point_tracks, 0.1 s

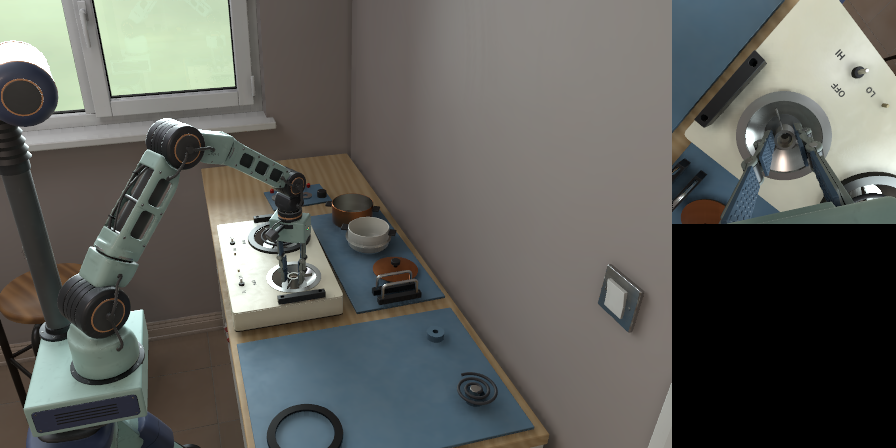R -118 138 1645, 0 87 49, -97 -12 22, 35. Base. Camera 1009, 0 -87 -49
0: (290.0, 235.8, 1.586)
1: (301.4, 275.0, 1.639)
2: (282.2, 272.1, 1.651)
base: (0.000, 0.000, 0.000)

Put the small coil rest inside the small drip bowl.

0: (290.0, 236.0, 1.586)
1: (302.9, 275.5, 1.638)
2: (280.7, 272.1, 1.653)
